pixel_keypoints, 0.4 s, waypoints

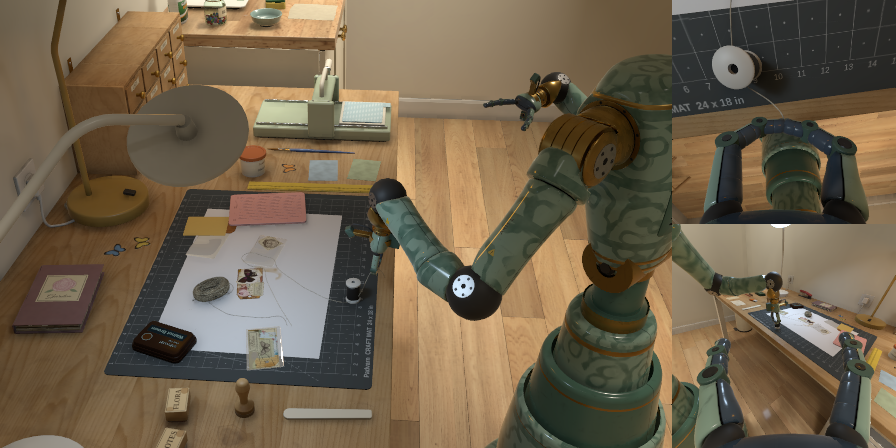R 349 -222 1584, -74 43 -51, -66 -55 51, 83, tips 0 -50 96, 0 49 97. L 76 89 1466, -9 79 61, 26 -57 78, 0, tips 0 3 85, 0 -3 86. Camera 940, 0 -83 -56

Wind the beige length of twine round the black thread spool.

R703308500687356500648320500 L542496515522549521519560522t500496497i500507496
